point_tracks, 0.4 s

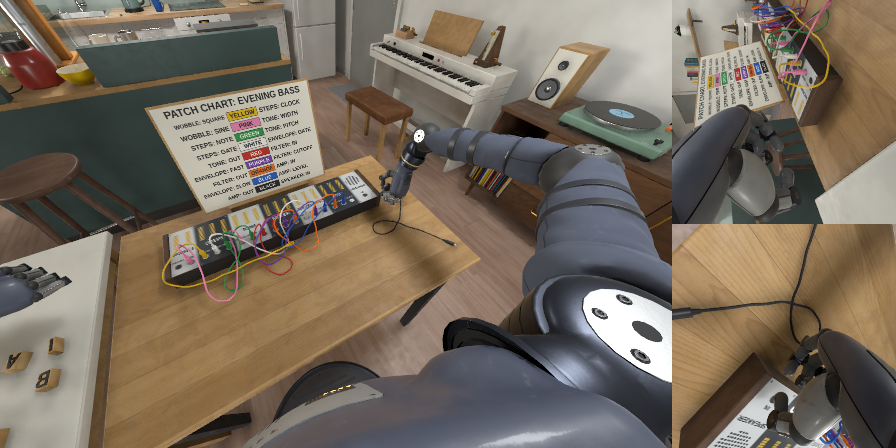R 152 -114 759, -62 8 78, 20 98 6, 11, tips 17 29 106, 18 65 108, 6 44 74, -10 40 66, -21 39 59. L -579 128 448, -38 -3 93, -84 42 -33, 11, tips 17 -28 106, 17 -65 108, 6 -44 74, -10 -40 66, -22 -40 60. Base. Camera 605, 0 -63 -78
0: (411.1, 181.4, 0.665)
1: (379.0, 184.9, 0.758)
2: (380.7, 193.9, 0.760)
3: (0.017, 0.029, 0.106)
4: (0.018, 0.065, 0.108)
5: (0.006, 0.044, 0.074)
6: (-0.010, 0.040, 0.066)
7: (-0.021, 0.039, 0.059)
10: (-19.5, 310.1, 0.337)
11: (35.8, 291.0, 0.443)
12: (55.5, 283.0, 0.453)
13: (0.017, -0.028, 0.106)
14: (0.017, -0.065, 0.108)
15: (0.006, -0.044, 0.074)
16: (-0.010, -0.040, 0.066)
17: (-0.022, -0.040, 0.060)
base: (0.000, 0.000, 0.000)

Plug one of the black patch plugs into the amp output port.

0: (413.3, 173.9, 0.683)
1: (386.4, 183.8, 0.788)
2: (391.5, 190.9, 0.791)
3: (0.017, 0.028, 0.106)
10: (-19.5, 310.2, 0.337)
11: (35.6, 291.2, 0.443)
12: (55.6, 283.0, 0.453)
13: (0.018, -0.028, 0.107)
